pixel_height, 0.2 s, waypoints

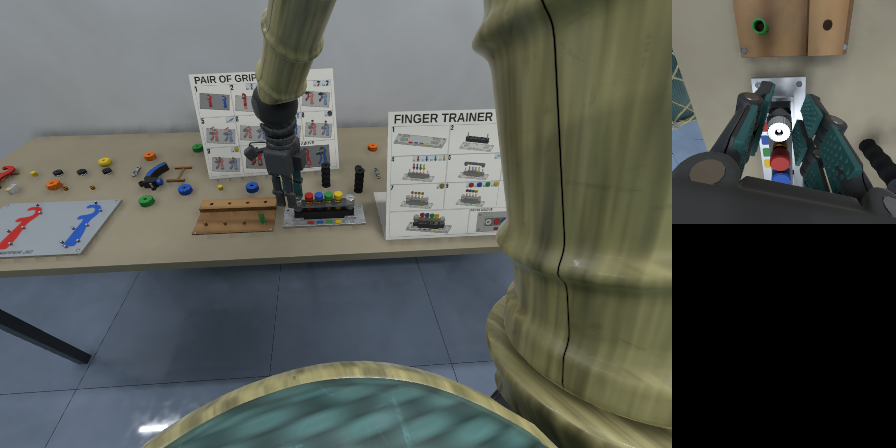R -119 435 522, -1 100 0, 26 0 97, 31. Base. Head -17 46. Camera 512, 0 72 70, 100 0 0

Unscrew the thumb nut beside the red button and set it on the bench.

R291192078500557500490 B500500500
